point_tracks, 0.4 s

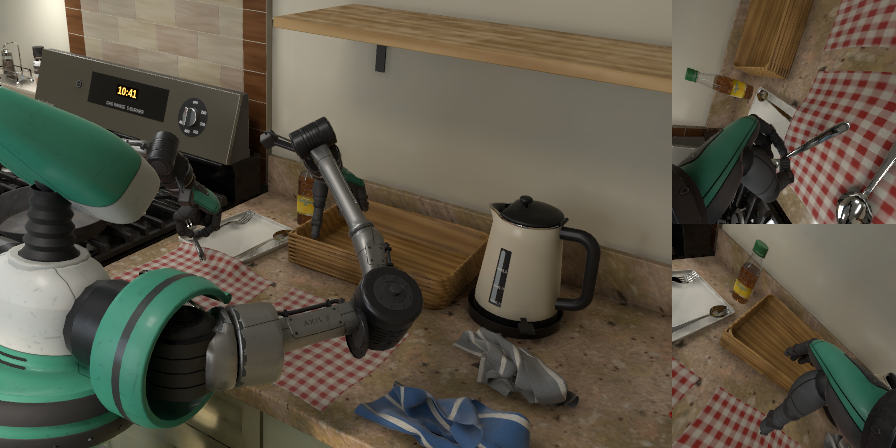R -9 -5 1357, -4 91 42, 48 -35 80, 96, tips 15 -12 123, 21 106 124, 4 106 125, -13 107 122, -28 104 102. L -292 27 1466, -34 77 54, -83 2 -56, 0, tips 18 -36 107, 19 -52 108, 7 -45 65, -10 -42 58, -22 -41 52. Base. Camera 1638, 4 -91 -42
0: (332.8, 160.7, 1.307)
1: (314.7, 231.1, 1.310)
2: (344.6, 210.2, 1.404)
3: (0.015, -0.012, 0.123)
4: (0.021, 0.106, 0.124)
5: (0.004, 0.106, 0.125)
6: (-0.013, 0.107, 0.122)
7: (-0.028, 0.104, 0.102)
10: (207.5, 189.7, 1.401)
11: (188.4, 236.2, 1.460)
12: (197.6, 235.9, 1.471)
13: (0.018, -0.036, 0.107)
14: (0.019, -0.052, 0.108)
15: (0.007, -0.045, 0.065)
16: (-0.010, -0.042, 0.058)
17: (-0.022, -0.041, 0.052)
base: (0.000, 0.000, 0.000)

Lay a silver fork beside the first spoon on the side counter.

0: (333.0, 160.0, 1.306)
1: (314.9, 230.5, 1.310)
2: (344.7, 209.5, 1.403)
10: (204.6, 191.6, 1.385)
11: (180.7, 240.3, 1.432)
12: (189.1, 239.5, 1.447)
13: (0.018, -0.041, 0.104)
14: (0.019, -0.050, 0.107)
15: (0.007, -0.044, 0.067)
16: (-0.010, -0.042, 0.060)
17: (-0.021, -0.040, 0.054)
